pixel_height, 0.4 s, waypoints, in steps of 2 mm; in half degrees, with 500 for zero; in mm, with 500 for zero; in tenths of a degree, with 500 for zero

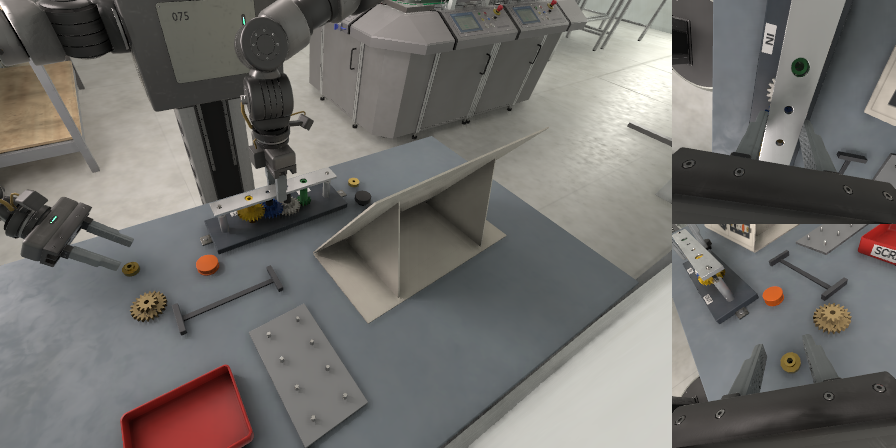R -371 495 388, 82 57 1, 2 0 -100, 46. L -100 468 558, 0 100 0, 52 0 -86, 39. Base. Camera 1401, 5 71 70, 100 -6 0

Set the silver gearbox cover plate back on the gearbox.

R118251453 L277193458500500500490 B500500500
